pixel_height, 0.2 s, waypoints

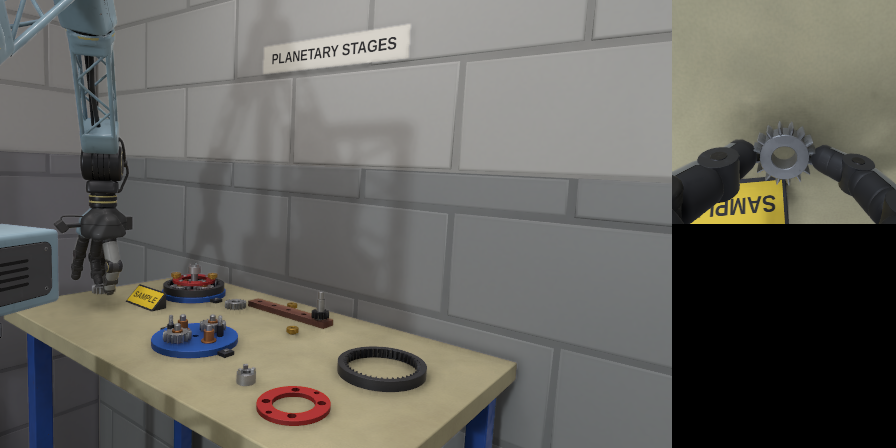R -532 291 1144, 0 100 2, -69 -1 72, 42, tips 0 -33 175, 30 105 171, 0 32 177, -30 107 171. Base. Camera 348, 1 11 99, 100 -5 0

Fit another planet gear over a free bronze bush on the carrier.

R115278072499497500485t500519494i500494503m500472490r500498501 B500500500
